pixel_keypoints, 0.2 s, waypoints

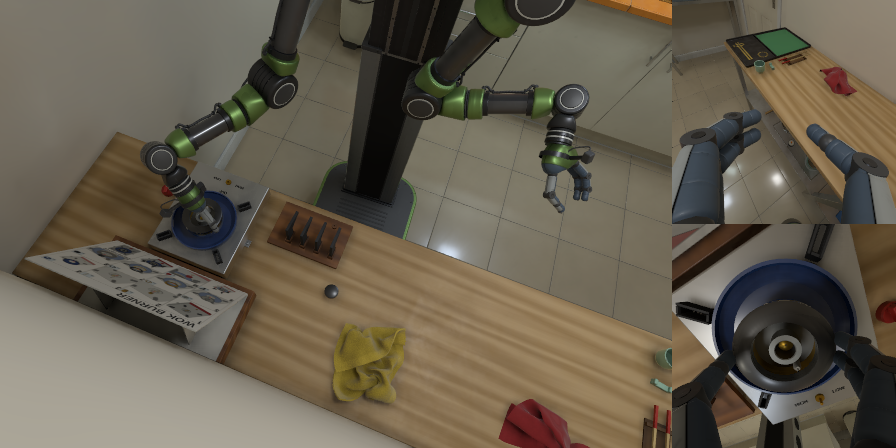R -386 -27 1162, -5 38 92, -72 -65 23, 105, tips 0 -62 145, 12 60 146, -12 61 147. L 582 -58 1009, 40 88 27, -86 46 -23, 50, tips 0 34 145, 12 -33 147, -12 -33 147. Base. Camera 1190, 4 -39 -92

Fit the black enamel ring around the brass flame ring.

R355459508379505509355468506t500514502i500489501m500490501 L720398500722472501740456499t500500500i500501499m500501499 B500499500
